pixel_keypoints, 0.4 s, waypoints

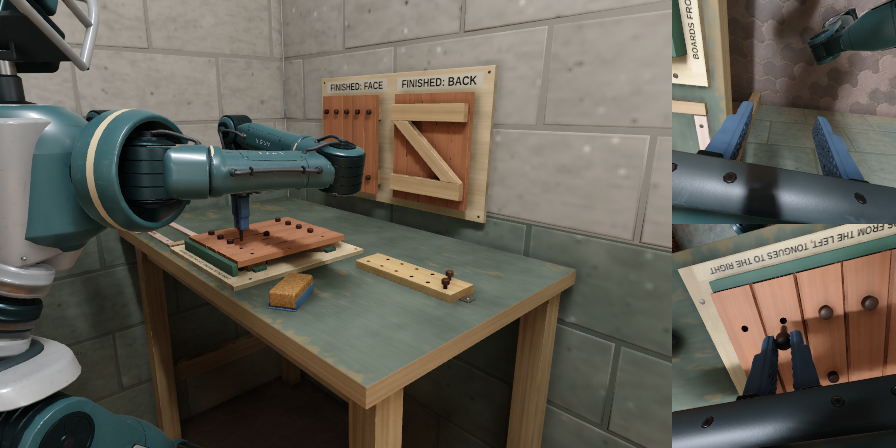R -214 -2 1015, 0 97 26, -65 -19 73, 14. L -507 -18 1039, 1 96 26, -83 15 -53, 61. Base. Camera 361, -1 -97 -26

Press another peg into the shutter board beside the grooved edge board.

R402429502407509507403506497 L275411500
